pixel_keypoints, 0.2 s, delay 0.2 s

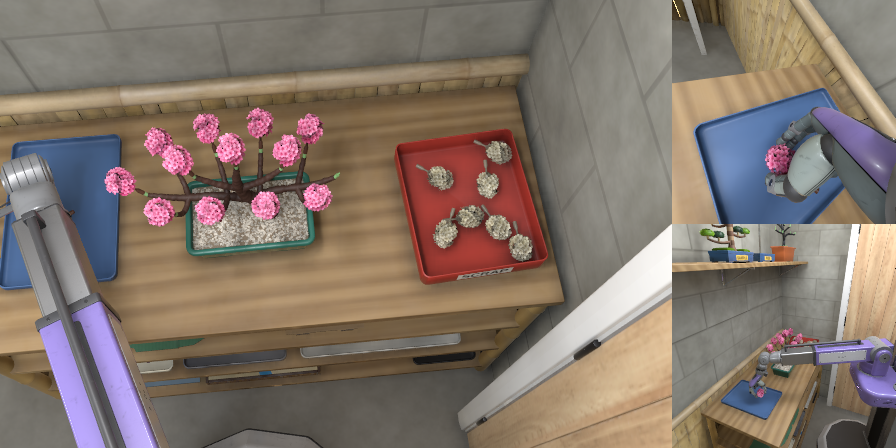R -567 4 1348, 10 67 73, -60 -54 58, 40, tips 15 16 122, 23 70 123, 7 72 123, -8 28 64, -17 31 56. Base. Camera 2053, 0 -39 -92

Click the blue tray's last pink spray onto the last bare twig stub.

R176456503214525509196519494t501518497i499492499m500489497r500500499l501500502 B500500500
